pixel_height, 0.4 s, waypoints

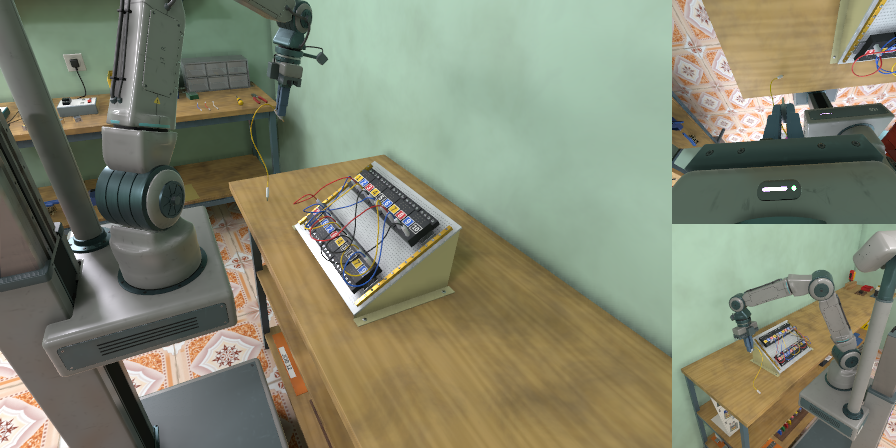R -141 304 1007, -19 98 -11, 41 -2 -91, 7. Base. Camera 564, 1 55 84, 100 -1 0

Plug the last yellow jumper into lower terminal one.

R294145216499500500493 B500500500
